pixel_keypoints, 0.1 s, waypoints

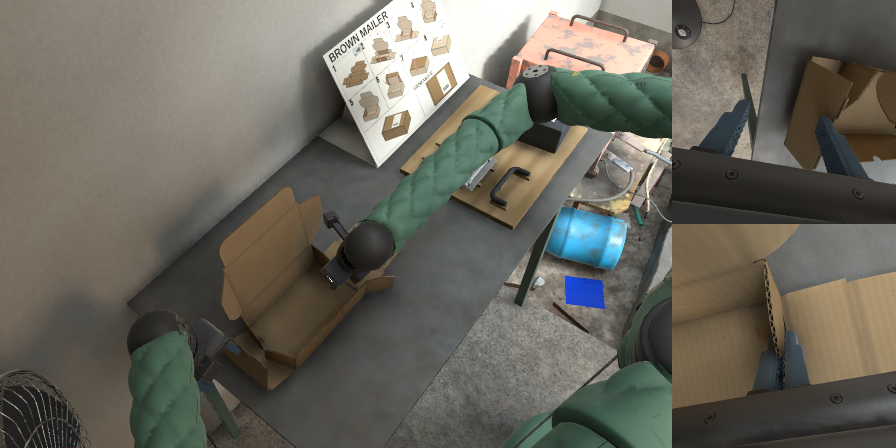R -8 100 1221, -32 29 90, 65 -62 43, 4. L -207 254 1030, 25 41 88, 60 -78 20, 70. Camera 1041, -6 -61 -79

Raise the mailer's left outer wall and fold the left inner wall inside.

R514552505490581503500566506 L351690500402670498370736505
